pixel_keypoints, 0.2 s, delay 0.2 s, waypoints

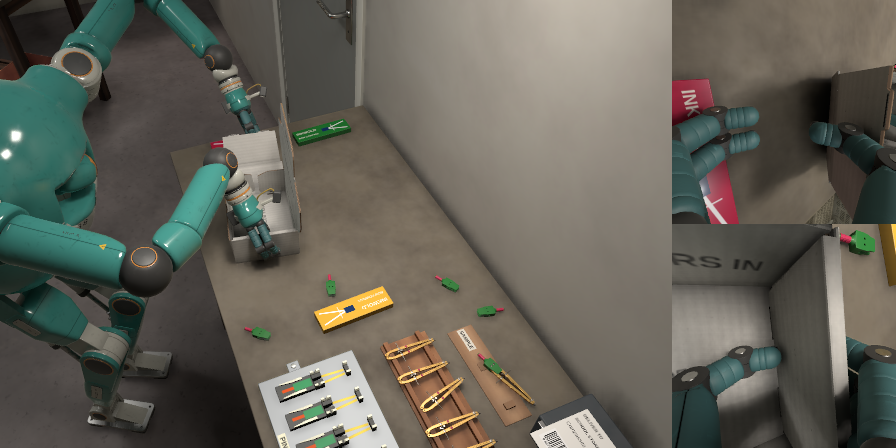R -141 65 1290, 44 82 37, 13 35 -93, 7, tips 0 -11 127, 12 14 132, -12 12 132. L -207 -213 1505, 40 89 20, 12 16 -98, 40, tips 0 29 130, 12 -28 131, -12 -28 131. Base. Camera 986, -1 -69 -72

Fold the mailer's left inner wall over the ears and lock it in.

R411476502437540499438544504t500514494i500480487m500482487 L398322486419384480419385486t500500500i500501500m500500500 B500500500
